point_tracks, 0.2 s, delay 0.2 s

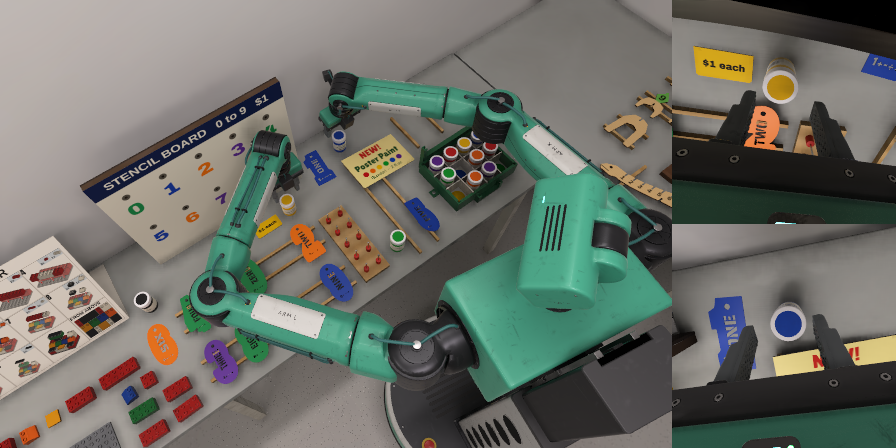R 3 -281 1389, -8 25 97, 82 -54 21, 55. L -137 -88 1298, 7 44 90, 82 -53 20, 55. Base. Camera 1221, -7 -44 -89
0: (340.0, 106.8, 1.273)
1: (325.5, 133.0, 1.381)
2: (346.6, 120.2, 1.397)
10: (277.2, 166.9, 1.191)
11: (296.4, 183.9, 1.306)
12: (273.3, 198.0, 1.291)
base: (0.000, 0.000, 0.000)

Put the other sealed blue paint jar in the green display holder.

0: (340.1, 106.6, 1.273)
1: (325.6, 132.8, 1.381)
2: (346.7, 120.0, 1.397)
10: (274.2, 167.0, 1.190)
11: (293.4, 184.0, 1.305)
12: (270.4, 198.3, 1.290)
